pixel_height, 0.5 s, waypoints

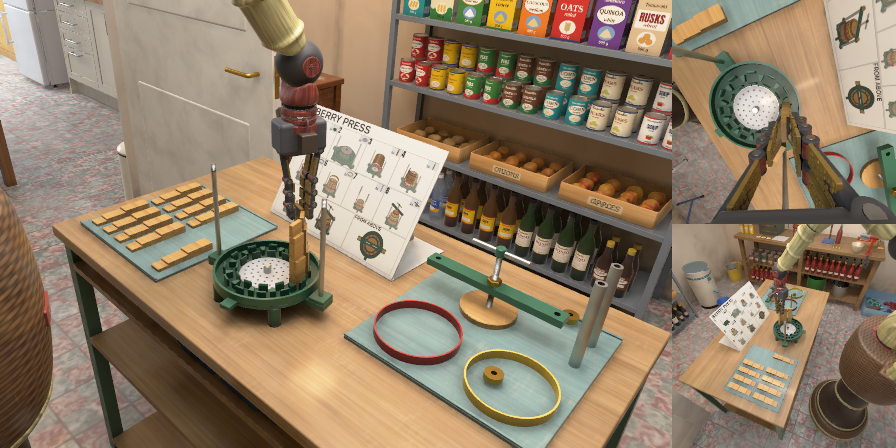R -52 491 951, 1 100 -1, 88 0 47, 19. Base. Camera 678, 2 48 88, 100 -4 0

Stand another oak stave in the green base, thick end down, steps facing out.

R296192214501498500525 B500500500
